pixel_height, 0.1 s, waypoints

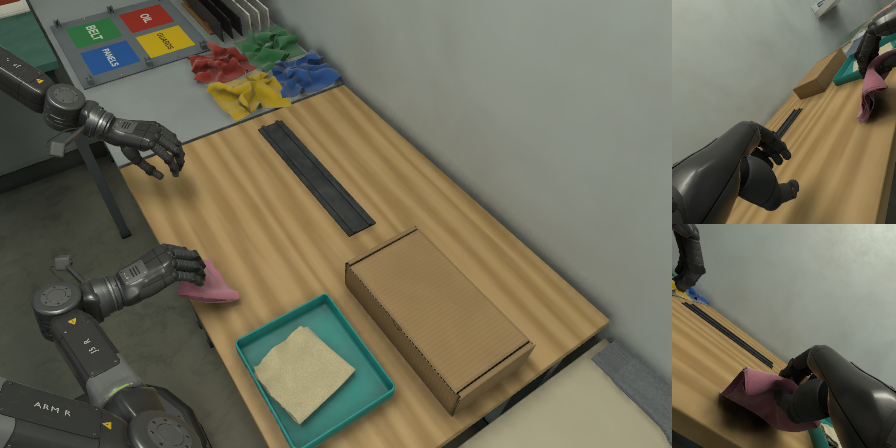R -263 763 547, 53 76 38, 61 -65 45, 0, tips 17 44 122, 22 60 126, 4 57 124, -12 52 122, -27 54 109. L -354 744 788, 41 91 -5, -90 41 11, 28, tips 15 -25 124, 21 -68 126, 4 -69 125, -13 -69 122, -28 -71 109. Base. Camera 841, 0 76 65, 100 0 0

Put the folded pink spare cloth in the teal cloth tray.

R199260102501501501500t502522489i498482493m501493497r500501500l500501500 L166171097501499500501t500501500i500500500m500500500r500499500l500499500 B500500500
